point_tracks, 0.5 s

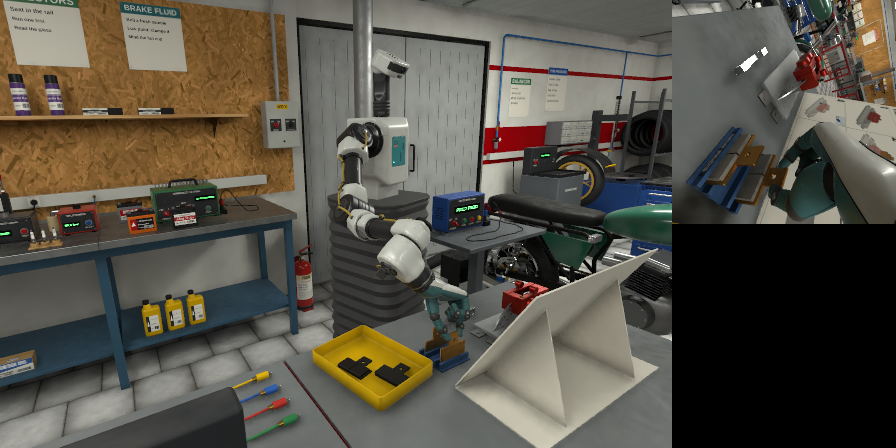R 263 246 844, 24 96 -12, 86 -15 48, 10, tips 15 29 124, 15 65 125, 6 43 70, -10 40 62, -21 39 55. Base. Camera 533, -3 -97 -25
0: (437.5, 279.9, 0.859)
1: (447.2, 334.2, 0.837)
2: (456.6, 330.4, 0.851)
3: (0.015, 0.029, 0.124)
4: (0.015, 0.065, 0.125)
5: (0.006, 0.043, 0.070)
6: (-0.010, 0.040, 0.062)
7: (-0.021, 0.039, 0.055)
base: (0.000, 0.000, 0.000)

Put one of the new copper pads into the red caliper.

0: (451.2, 251.6, 0.869)
1: (462.7, 303.9, 0.849)
2: (468.8, 301.7, 0.859)
3: (0.016, 0.044, 0.119)
4: (0.017, 0.050, 0.120)
5: (0.007, 0.043, 0.064)
6: (-0.010, 0.041, 0.058)
7: (-0.021, 0.040, 0.051)
